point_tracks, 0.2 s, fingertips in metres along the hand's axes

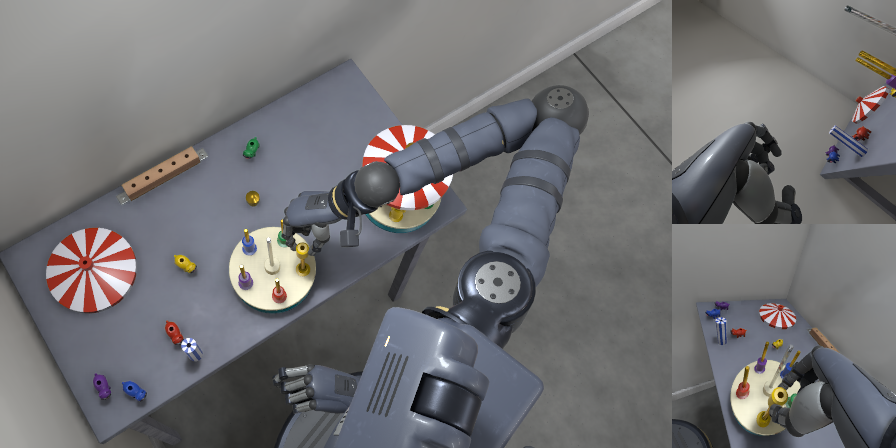R -61 41 1314, -12 62 78, -96 -26 6, 9, tips 15 29 124, 15 60 126, 6 45 62, -10 42 56, -22 42 51. L -88 290 1262, -81 34 48, 59 50 64, 25, tips 16 -19 107, 17 -75 107, 6 -43 74, -10 -40 66, -21 -39 59. Base. Camera 2216, 4 -35 -94
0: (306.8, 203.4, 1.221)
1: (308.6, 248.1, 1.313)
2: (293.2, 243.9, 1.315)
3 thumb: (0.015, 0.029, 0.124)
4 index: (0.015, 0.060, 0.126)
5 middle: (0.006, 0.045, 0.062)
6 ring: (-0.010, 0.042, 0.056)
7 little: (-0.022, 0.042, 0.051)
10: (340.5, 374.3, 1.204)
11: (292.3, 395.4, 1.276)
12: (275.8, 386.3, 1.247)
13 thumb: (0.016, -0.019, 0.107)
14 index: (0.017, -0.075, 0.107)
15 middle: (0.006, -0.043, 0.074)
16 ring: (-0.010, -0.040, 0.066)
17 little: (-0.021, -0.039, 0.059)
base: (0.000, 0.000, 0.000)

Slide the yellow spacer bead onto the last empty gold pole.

0: (306.9, 205.2, 1.229)
1: (306.3, 248.8, 1.321)
2: (295.6, 245.9, 1.323)
3 thumb: (0.017, 0.043, 0.120)
4 index: (0.017, 0.047, 0.121)
6 ring: (-0.011, 0.043, 0.056)
7 little: (-0.021, 0.041, 0.051)
10: (340.5, 374.3, 1.204)
11: (292.2, 395.4, 1.276)
12: (275.8, 386.4, 1.247)
13 thumb: (0.016, -0.020, 0.107)
14 index: (0.017, -0.074, 0.107)
15 middle: (0.006, -0.044, 0.074)
